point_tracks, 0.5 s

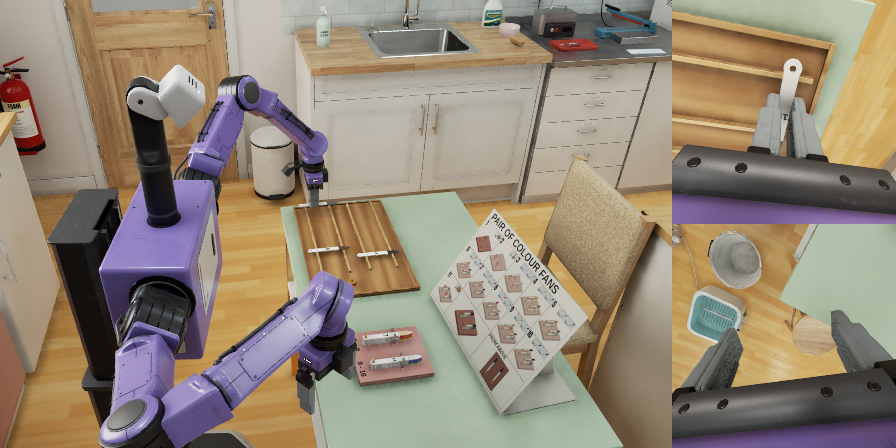R -16 294 1094, -1 83 56, 66 -42 63, 94. L -73 -72 1988, -1 83 56, -17 -56 81, 13. Base. Camera 1910, 1 -83 -56
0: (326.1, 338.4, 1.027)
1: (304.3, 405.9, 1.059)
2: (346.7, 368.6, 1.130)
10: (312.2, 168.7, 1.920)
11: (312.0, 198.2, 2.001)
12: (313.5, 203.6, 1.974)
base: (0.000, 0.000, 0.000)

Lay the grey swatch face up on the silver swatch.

0: (325.8, 339.1, 1.026)
1: (304.1, 406.6, 1.058)
2: (346.5, 369.1, 1.129)
10: (323.5, 180.6, 1.807)
11: (323.0, 212.6, 1.883)
12: (324.0, 216.2, 1.867)
